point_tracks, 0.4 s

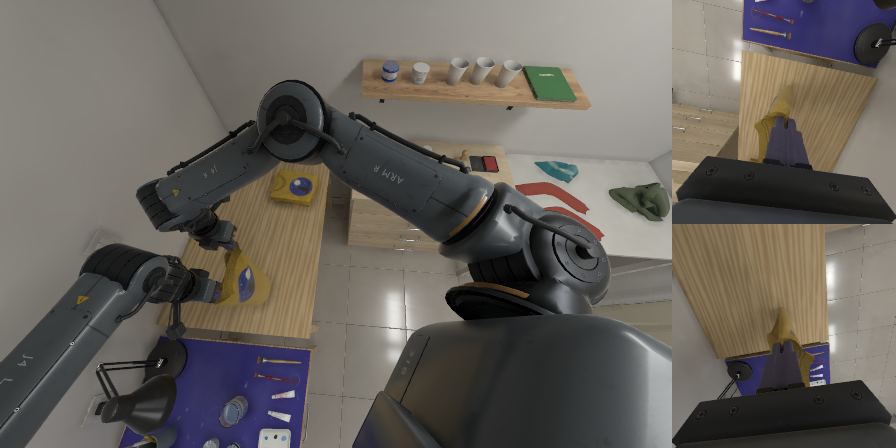R -317 61 667, 0 43 90, 100 8 -4, 3. L -329 193 604, 0 43 90, -100 -7 3, 3. Base. Head -56 65. Camera 1104, 0 -43 -90
0: (208.0, 226.8, 0.559)
1: (224.9, 243.2, 0.668)
2: (232.3, 243.8, 0.667)
10: (186.2, 287.1, 0.496)
11: (208.8, 294.1, 0.605)
12: (217.2, 294.9, 0.604)
base: (0.000, 0.000, 0.000)
head: (-0.975, 1.131)

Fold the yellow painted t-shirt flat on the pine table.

0: (217.1, 230.8, 0.581)
1: (232.0, 246.0, 0.689)
2: (239.1, 246.6, 0.689)
10: (197.3, 289.4, 0.517)
11: (217.3, 295.8, 0.626)
12: (225.1, 296.4, 0.625)
base: (0.000, 0.000, -0.001)
